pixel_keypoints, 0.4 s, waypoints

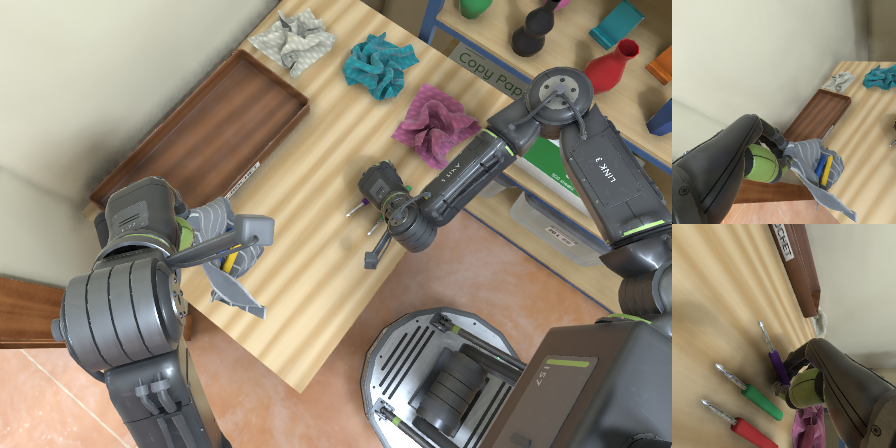R 102 -76 968, 32 -14 94, -74 -65 16, 4, tips 16 38 124, 21 55 125, 4 59 126, -13 54 122, -27 54 109. L -174 7 526, 2 22 98, 46 86 -21, 0, tips 16 -44 122, 21 -57 125, 4 -54 124, -12 -52 122, -27 -54 109. Base. Camera 933, 1 -25 -97

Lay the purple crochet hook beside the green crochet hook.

R533451500554454499540435502t499489500i500510500m500508499r500512499l500510500 L303466500352519500346496500t501492497i499506497m500501499r500499500l500500500 B500500500
